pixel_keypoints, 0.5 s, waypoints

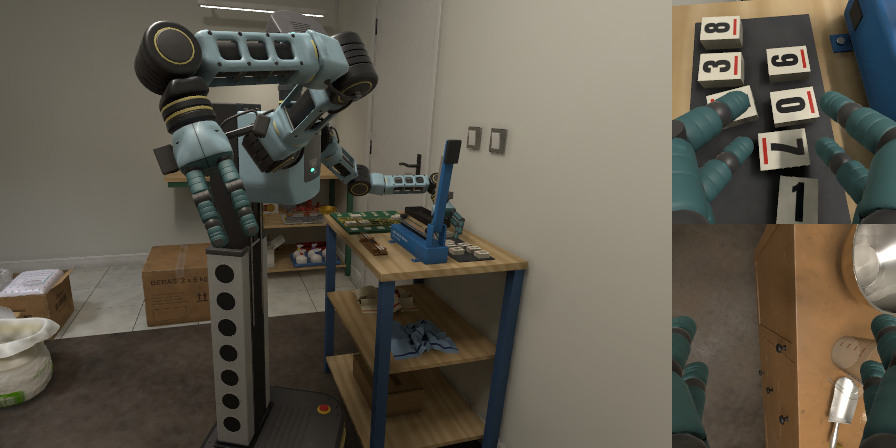R -126 8 512, 35 94 5, 23 -3 -97, 112, tips 19 -66 131, 19 66 131, -19 66 131, -19 -66 131. L 405 34 1478, 9 85 -52, -99 1 -15, 45, tips 19 31 131, 19 -31 131, -19 -31 131, -19 31 131. Base. Camera 468, 2 -96 -27

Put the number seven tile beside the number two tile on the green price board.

R362372500 L604477502604519503618519502t500500500i500500500m500501500r500501500 B500500500
